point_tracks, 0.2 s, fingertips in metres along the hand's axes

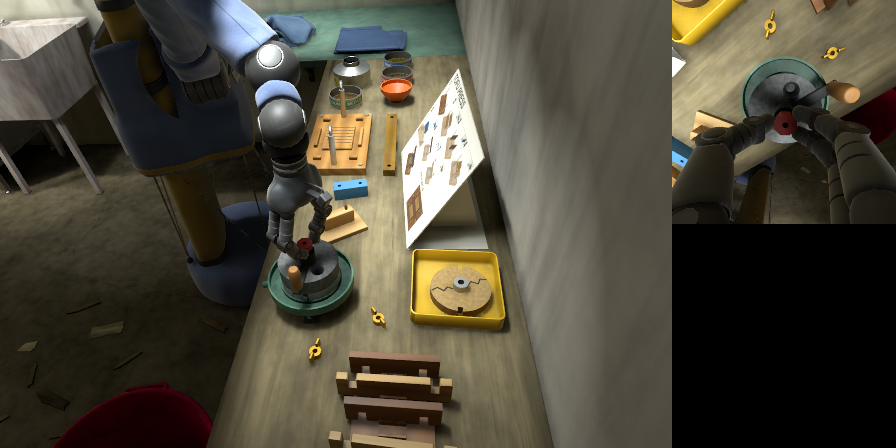R -61 34 910, 9 74 67, -70 52 -48, 21, tips 0 -23 177, 15 20 178, -15 22 178. Base. Camera 796, -9 -74 -67
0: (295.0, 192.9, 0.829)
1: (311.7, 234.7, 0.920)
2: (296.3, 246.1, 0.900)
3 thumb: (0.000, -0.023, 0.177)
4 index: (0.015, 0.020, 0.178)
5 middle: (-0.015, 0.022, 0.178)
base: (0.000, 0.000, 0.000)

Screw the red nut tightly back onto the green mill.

0: (294.5, 193.5, 0.830)
1: (310.2, 235.8, 0.919)
2: (296.9, 245.8, 0.901)
3 thumb: (0.000, -0.015, 0.173)
4 index: (0.015, 0.017, 0.176)
5 middle: (-0.015, 0.018, 0.176)
